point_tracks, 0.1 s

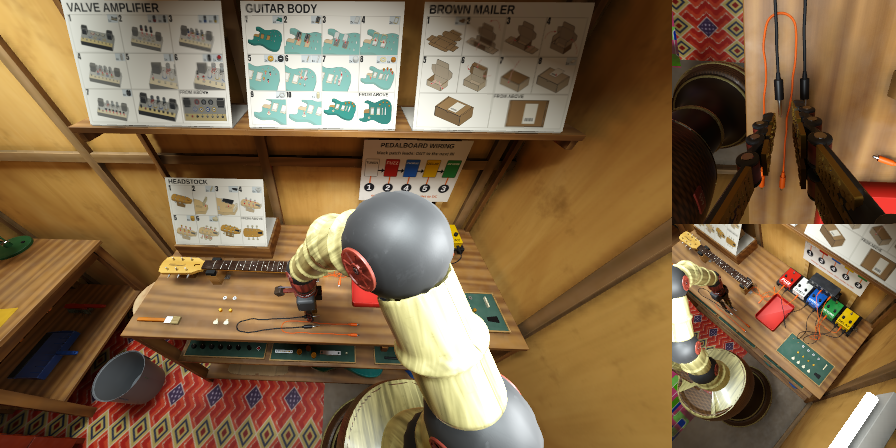R -90 316 809, 0 70 71, -6 -71 70, 18. Base. Camera 900, 0 -71 -71
0: (306.3, 296.5, 0.724)
1: (309.4, 318.1, 0.796)
2: (309.5, 307.6, 0.823)
base: (0.000, 0.000, 0.000)

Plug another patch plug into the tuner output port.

0: (304.5, 299.4, 0.730)
1: (307.7, 320.9, 0.802)
2: (307.9, 309.6, 0.830)
